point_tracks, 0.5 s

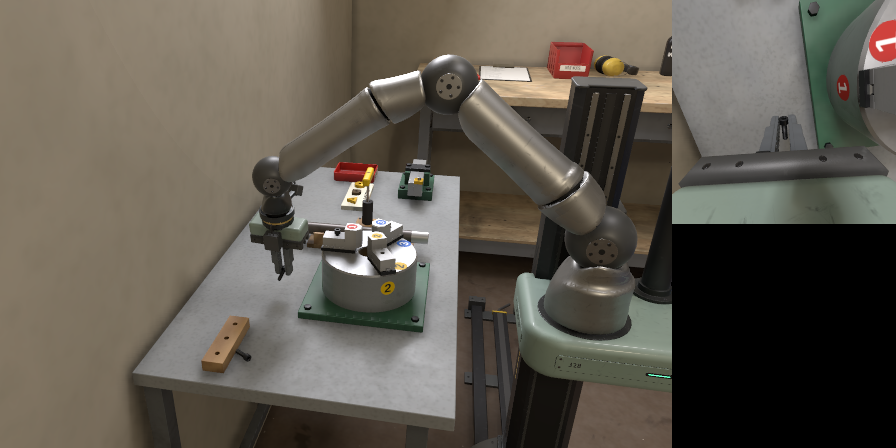R -110 93 1218, 4 82 57, 95 14 -27, 12. Base. Camera 677, 0 -90 -44
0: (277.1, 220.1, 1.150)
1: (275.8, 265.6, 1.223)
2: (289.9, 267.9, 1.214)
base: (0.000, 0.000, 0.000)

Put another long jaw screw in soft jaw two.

0: (305.5, 209.6, 1.053)
1: (309.9, 233.9, 1.164)
2: (319.7, 234.7, 1.161)
